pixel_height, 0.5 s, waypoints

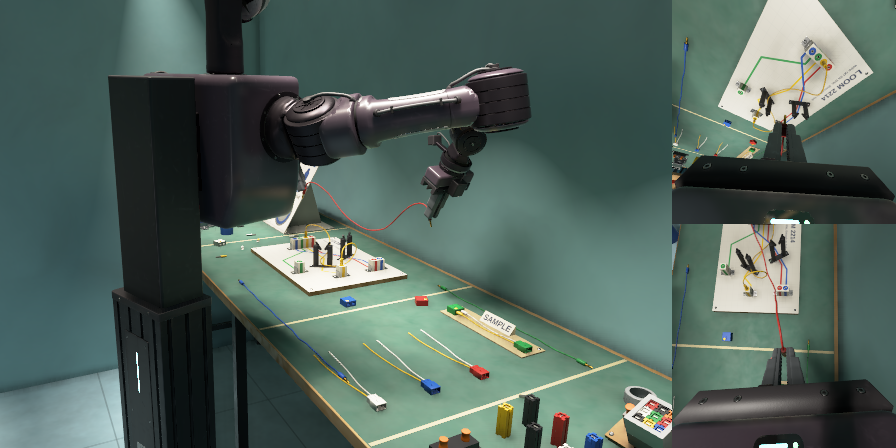R 231 313 1325, -26 90 36, 81 0 58, 7. L -90 311 1602, 39 89 -21, 47 0 88, 7. Base. Camera 526, 0 25 97, 100 -2 0

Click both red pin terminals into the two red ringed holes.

R431212211500500500493 L301186213501501500493 B500501500
